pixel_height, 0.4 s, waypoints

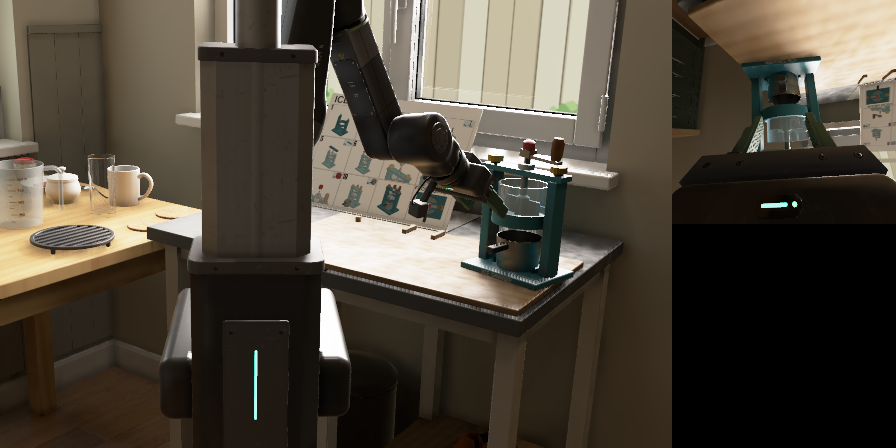R 269 343 1382, 58 60 54, -68 0 73, 60. Base. Camera 505, 1 27 96, 100 -3 0

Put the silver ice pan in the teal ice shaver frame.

done
